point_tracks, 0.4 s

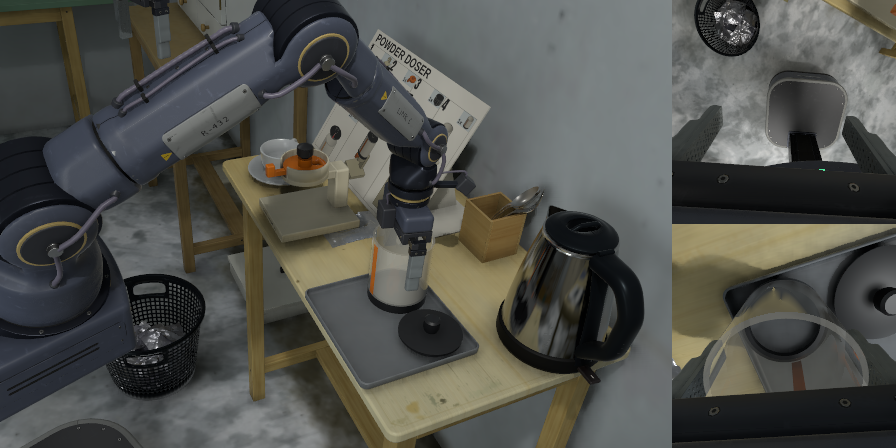R 106 59 1088, -5 82 57, 22 56 -80, 110. L -326 -312 1124, -5 82 57, 70 44 -56, 110. Base. Camera 742, 5 -82 -57
0: (408.0, 197.5, 1.020)
1: (388.4, 236.2, 1.140)
2: (411.9, 284.2, 1.036)
10: (134.4, -33.9, 1.056)
11: (164.3, 50.6, 1.088)
12: (123.0, 29.2, 1.161)
base: (0.000, 0.000, 0.000)

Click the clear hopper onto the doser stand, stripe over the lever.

0: (408.0, 197.4, 1.020)
1: (391.7, 242.8, 1.124)
2: (408.0, 276.1, 1.052)
10: (134.3, -33.9, 1.055)
11: (164.3, 50.6, 1.087)
12: (123.0, 29.2, 1.160)
